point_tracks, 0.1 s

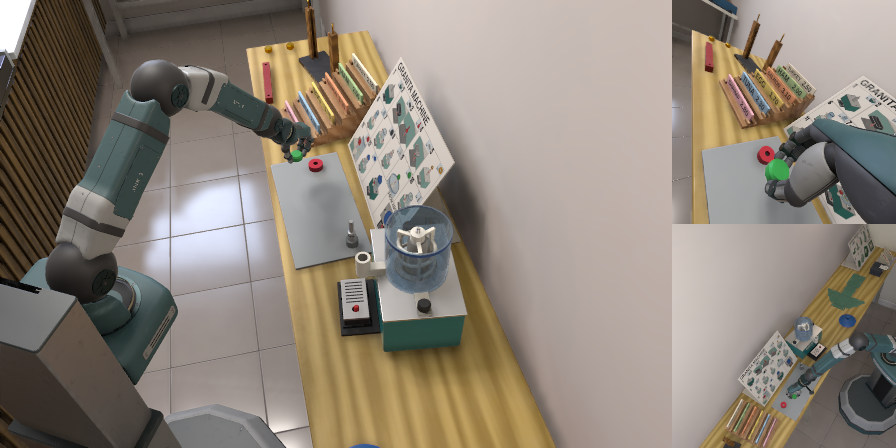R -106 -185 1577, -5 60 80, 66 -58 48, 26, tips 15 26 124, 24 67 125, 6 67 125. Base. Camera 1954, -6 -67 -74
0: (294.8, 120.3, 1.482)
1: (289.2, 158.2, 1.566)
2: (301.1, 149.1, 1.588)
3: (0.015, 0.026, 0.124)
4: (0.024, 0.067, 0.125)
5: (0.006, 0.067, 0.125)
base: (0.000, 0.000, 0.000)

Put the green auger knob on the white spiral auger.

0: (305.5, 120.4, 1.424)
1: (301.0, 157.8, 1.513)
2: (310.0, 151.8, 1.527)
3: (0.015, 0.038, 0.121)
4: (0.023, 0.061, 0.124)
5: (0.006, 0.060, 0.123)
